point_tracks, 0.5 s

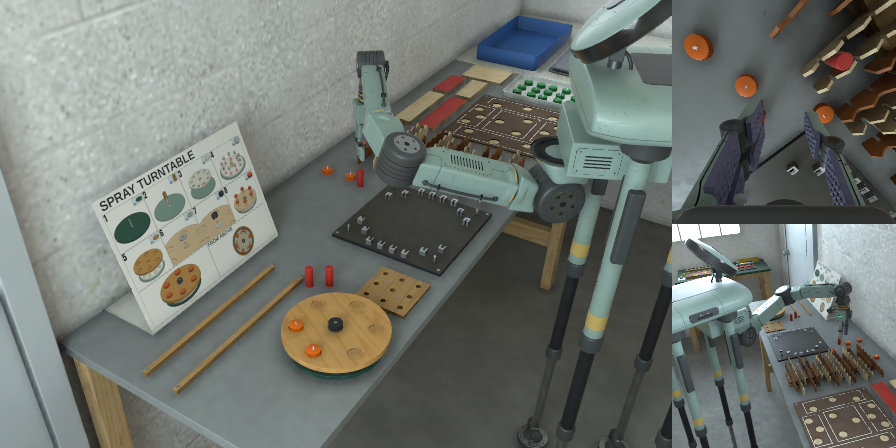R 93 -200 1895, 2 83 56, 97 -15 19, 40. Base. Camera 992, -1 -83 -56
0: (369.3, 108.9, 1.827)
1: (358.4, 150.9, 1.889)
2: (379.7, 147.9, 1.900)
base: (0.000, 0.000, 0.000)

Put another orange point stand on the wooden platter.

0: (349.7, 112.5, 1.839)
1: (339.4, 154.4, 1.899)
2: (360.3, 151.0, 1.913)
